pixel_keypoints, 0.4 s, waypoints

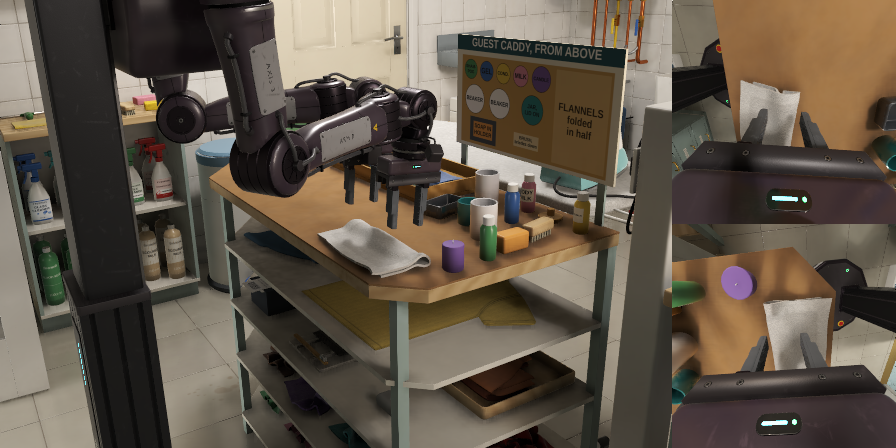R 128 -7 1314, -4 95 30, -89 10 -44, 46. L 53 -56 1463, -4 95 30, 89 -10 44, 46. Base. Camera 528, -4 -94 -34

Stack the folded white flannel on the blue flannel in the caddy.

R585433514595523514566530513 L539404510549486510523491509 B500499500
